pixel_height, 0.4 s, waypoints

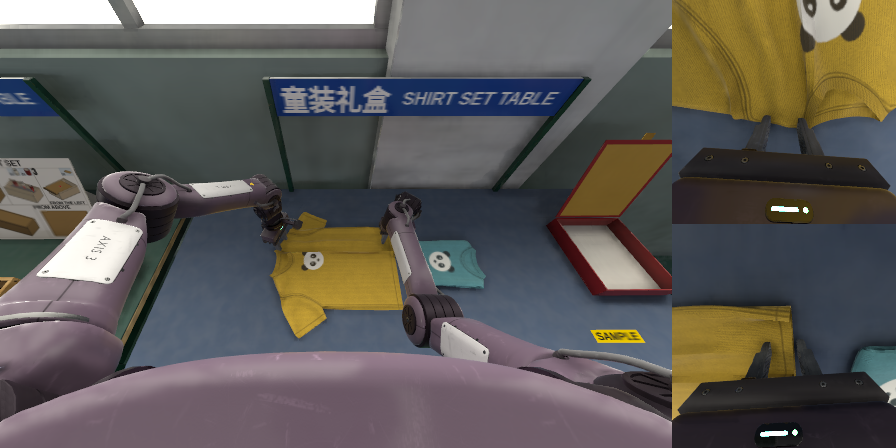R 203 727 440, -6 100 0, 100 6 0, 36. L -205 726 432, 0 100 0, -31 0 -95, 38. Base. Head 0 54. Camera 740, 0 81 58, 100 0 0

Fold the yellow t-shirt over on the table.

R386240012500500502466 L281242012501500500480 B500500500
